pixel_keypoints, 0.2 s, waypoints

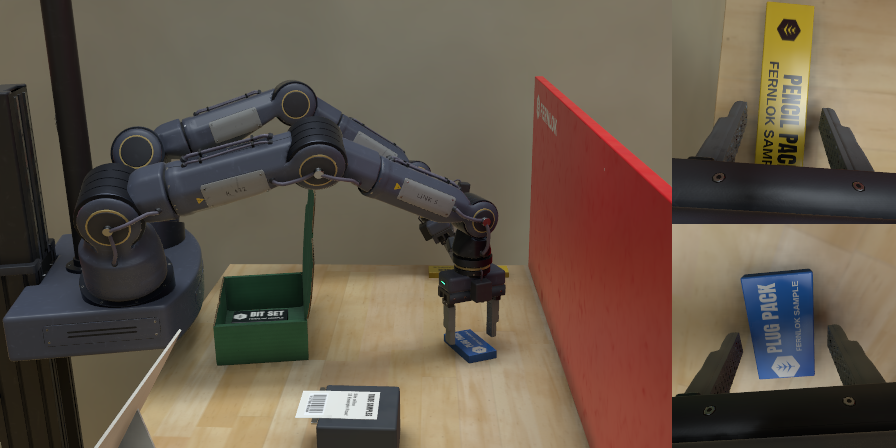R 245 198 1437, 3 96 29, 95 -12 30, 72. L 283 80 1808, 50 84 21, -10 29 -95, 61. Base. Camera 649, -4 -96 -29

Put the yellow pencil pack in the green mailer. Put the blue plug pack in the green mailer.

R634582504610681504655667504 L602496502628570504626553501 B500500500
